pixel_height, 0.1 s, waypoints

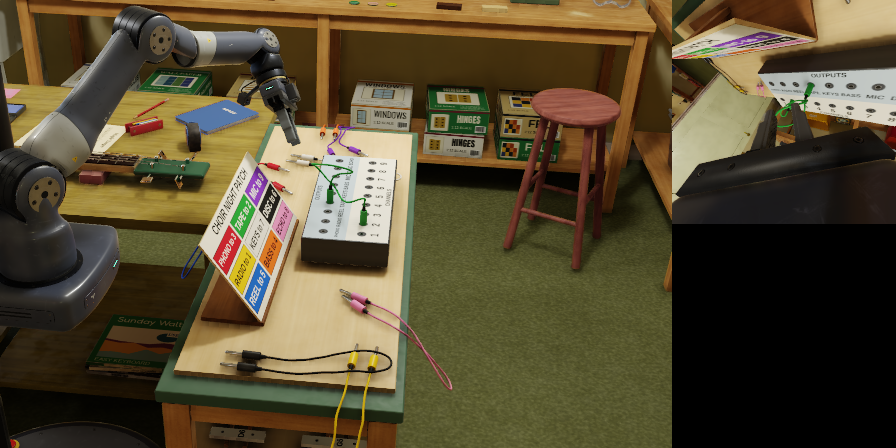R -75 785 1754, 35 71 -61, 24 56 79, 24. Base. Camera 998, 1 49 87, 100 -2 0

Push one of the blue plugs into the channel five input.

R288138209493486505500 B500500499
